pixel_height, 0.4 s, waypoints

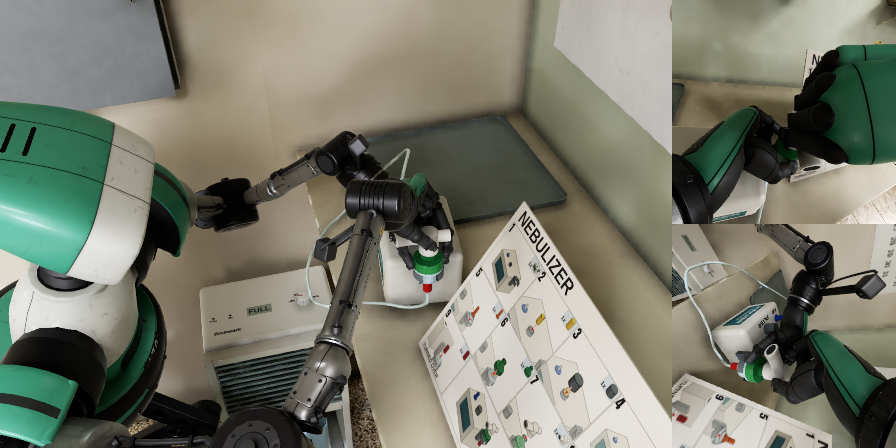R 92 672 777, 56 82 13, -22 -1 98, 11, tips 17 28 124, 15 65 125, 6 45 63, -10 41 57, -22 41 52. L 94 723 782, 13 60 -79, -98 -1 -17, 24, tips 15 -20 124, 14 -73 125, 6 -45 63, -10 -43 56, -22 -41 51. Base. Camera 867, -4 64 77, 100 7 0

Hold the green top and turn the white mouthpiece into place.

R426235192500496500489t500529489i506470487m500500500r500500500l500501499 L427257144500500500485t502465488i506535487m500500501r500500500l500500500 B500500500
